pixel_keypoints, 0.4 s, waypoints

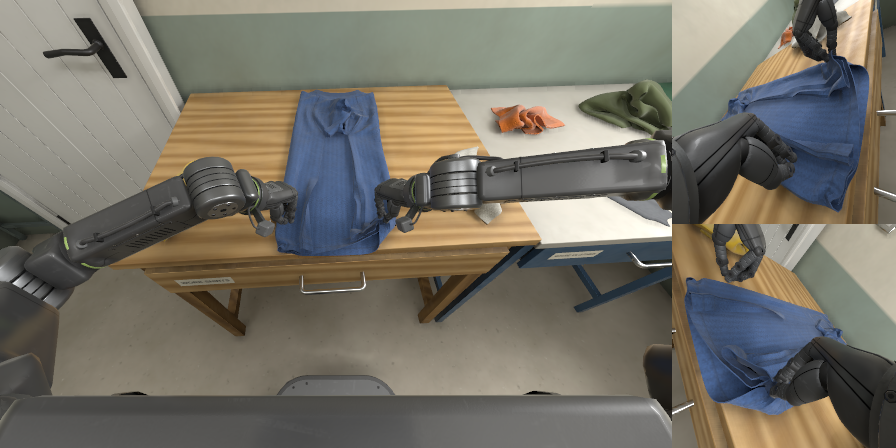R 102 -19 558, -2 55 83, -56 -70 45, 0, tips 13 30 105, 18 41 105, 7 43 105, -11 39 103, -23 40 92. L -101 -12 554, 2 56 83, -59 68 -44, 0, tips 10 -30 102, 19 -39 105, 3 -42 105, -11 -43 102, -23 -45 92. Base. Head 0 54. Camera 639, 0 -58 -82

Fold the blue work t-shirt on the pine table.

R558427500550492497542480503t504537479i498480490m497491494r500501499l500500500 L438446496441518479460488513t501518501i500473501m500476500r500477499l500480500 B500500500 E501500
